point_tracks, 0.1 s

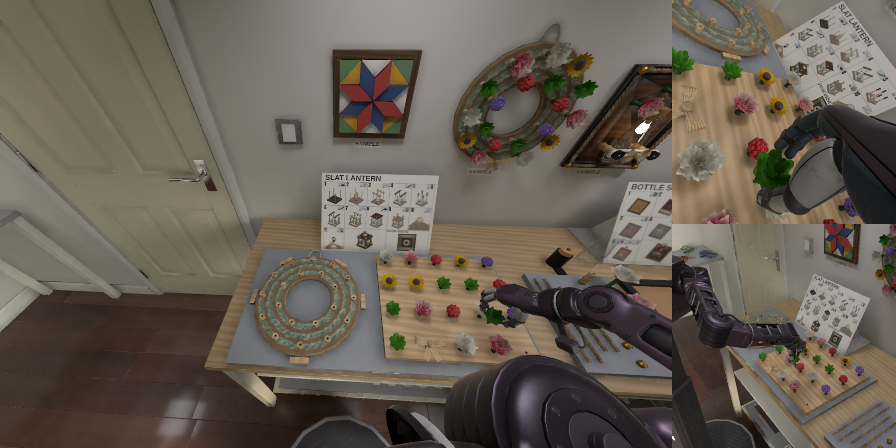R 385 218 547, 1 72 69, -59 -56 59, 39, tips 13 13 105, 20 65 106, 5 65 105, -8 35 49, -18 34 45. Base. Head -26 44. Camera 707, 0 -72 -69
0: (523.6, 287.6, 0.464)
1: (507.8, 323.7, 0.530)
2: (483.3, 304.2, 0.564)
3: (0.013, 0.013, 0.105)
4: (0.020, 0.065, 0.106)
5: (0.005, 0.065, 0.105)
6: (-0.008, 0.035, 0.049)
7: (-0.018, 0.034, 0.045)
base: (0.000, 0.000, 0.000)
head: (-0.452, 0.768)

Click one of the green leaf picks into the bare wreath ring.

0: (489.6, 278.6, 0.478)
1: (475.4, 312.4, 0.548)
2: (458.9, 298.6, 0.574)
3: (0.014, 0.020, 0.104)
4: (0.020, 0.062, 0.105)
5: (0.005, 0.062, 0.104)
head: (-0.451, 0.768)
